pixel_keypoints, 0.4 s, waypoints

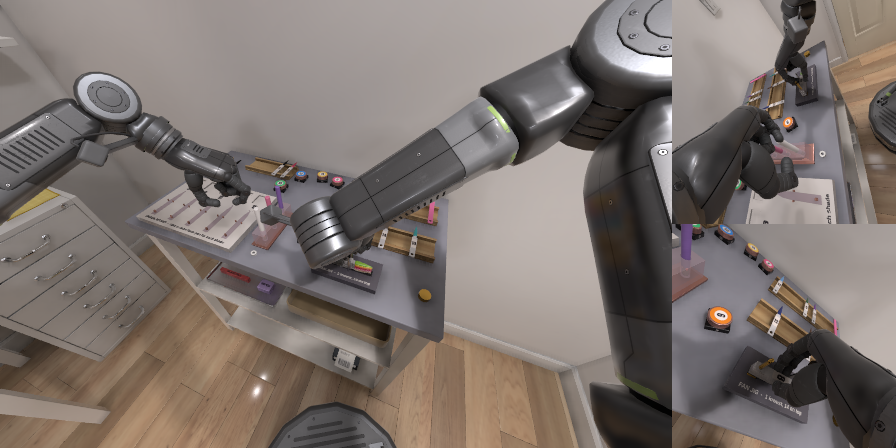R 15 70 491, 0 68 73, 40 -67 63, 10, tips 14 33 125, 24 58 126, 6 59 125, -10 41 63, -21 40 57. L -223 -37 466, 4 70 71, -100 8 -3, 13, tips 17 -27 106, 18 -67 107, 7 -43 74, -9 -40 66, -21 -39 59. Base. Head -8 38. Camera 447, 2 -71 -71

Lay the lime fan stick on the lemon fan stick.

R507488500502556496509536504t500498500i500502500m500502500r500500500l501500500 L366392500384473500402471500t500500500i499500500m500500500r500500500l500500500 E500500
